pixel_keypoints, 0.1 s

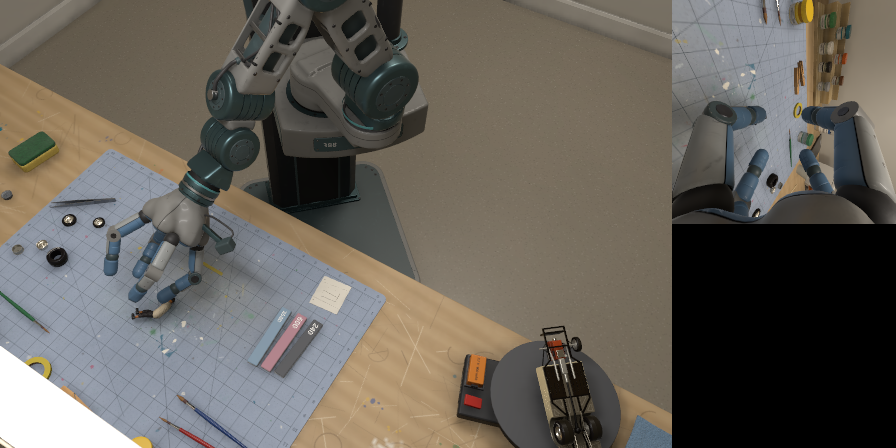R -309 88 999, -57 81 13, -79 -49 -36, 70, tips 0 -45 158, 44 0 158, 0 45 158, -45 0 158. Camera 1758, 0 -57 -82

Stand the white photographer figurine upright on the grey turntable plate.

R349500500326605498288573507t500513500i487500500m500487500r513500500
